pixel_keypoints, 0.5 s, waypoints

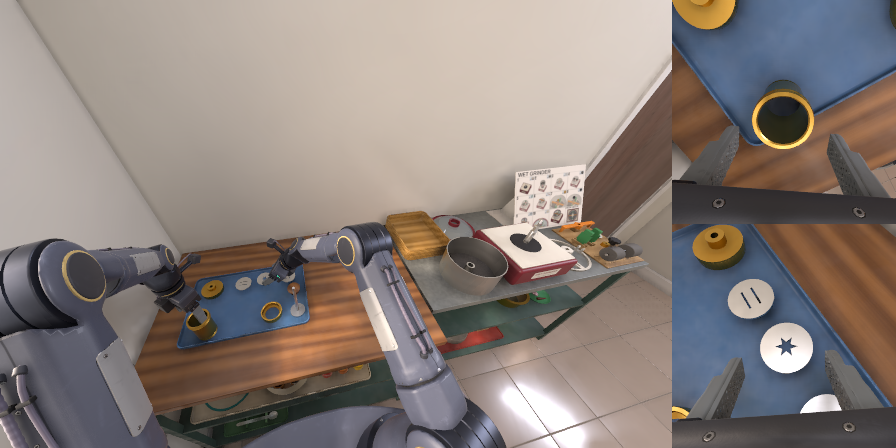R -250 191 855, -65 47 60, 24 -62 75, 71. L -426 260 659, 0 77 64, 92 26 -31, 78. Base. Camera 754, 0 -77 -64

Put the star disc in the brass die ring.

R443561537423592535433564533 L336594500 B500500500
